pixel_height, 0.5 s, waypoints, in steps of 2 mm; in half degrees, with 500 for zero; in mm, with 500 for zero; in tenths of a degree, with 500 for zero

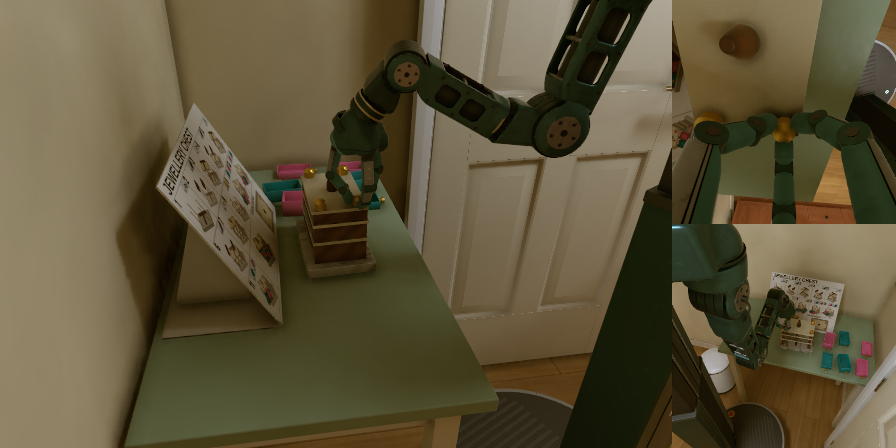R 37 381 773, 0 100 0, 97 0 -24, 16, tips 0 -16 152, 14 8 152, -14 8 152. Base. Camera 1331, 0 49 87, 100 1 0

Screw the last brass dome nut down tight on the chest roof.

R357196476500576500484t500517491i478487485m522487485 B500500500
